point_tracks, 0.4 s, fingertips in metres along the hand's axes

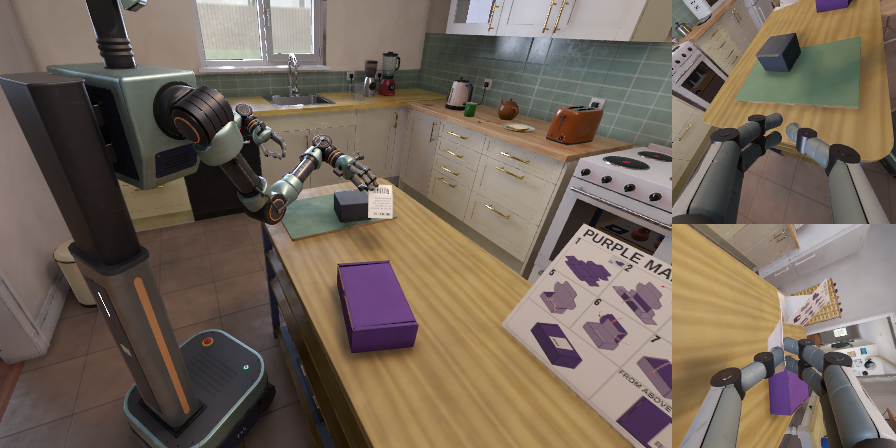R 115 -121 1037, 69 61 -38, 2 -55 -84, 0, tips 0 -7 145, 12 5 146, -12 5 147. L -230 -290 1347, 68 73 -6, -71 64 -31, 3, tips 0 11 145, 12 -10 147, -12 -10 147. Base. Camera 1473, 3 -85 -52
0: (344.4, 165.1, 1.083)
1: (370.3, 187.4, 1.045)
2: (371.0, 183.4, 1.028)
3 thumb: (0.000, -0.007, 0.145)
4 index: (0.012, 0.005, 0.146)
5 middle: (-0.012, 0.005, 0.147)
10: (260.6, 133.1, 1.354)
11: (277.8, 155.1, 1.343)
12: (282.0, 151.9, 1.350)
13 thumb: (0.000, 0.011, 0.145)
14 index: (0.012, -0.010, 0.147)
15 middle: (-0.012, -0.010, 0.147)
base: (0.000, 0.000, 0.000)

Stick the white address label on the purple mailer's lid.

0: (344.6, 165.3, 1.081)
1: (370.5, 187.6, 1.044)
2: (371.2, 183.6, 1.027)
3 thumb: (0.000, 0.005, 0.138)
4 index: (0.012, -0.005, 0.141)
5 middle: (-0.012, -0.007, 0.141)
10: (260.7, 133.1, 1.352)
11: (277.8, 155.1, 1.342)
12: (282.1, 151.9, 1.349)
13 thumb: (0.000, 0.011, 0.146)
base: (-0.013, -0.030, -0.223)
